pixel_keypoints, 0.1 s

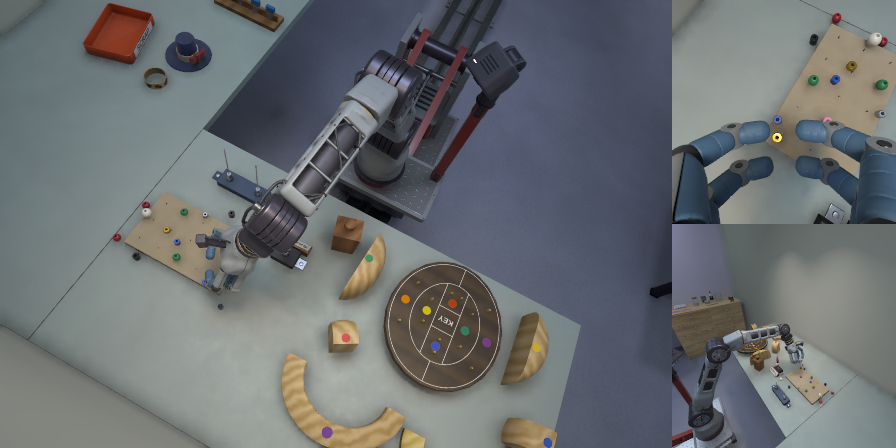R -247 89 901, -60 36 72, -8 -92 39, 21, tips 18 -19 130, 18 18 130, -18 18 130, -18 -18 130. Base. Camera 1781, 12 -40 -91

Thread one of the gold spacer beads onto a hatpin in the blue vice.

R397552526371590523374558526t500500500i500501500m500501500r500499500
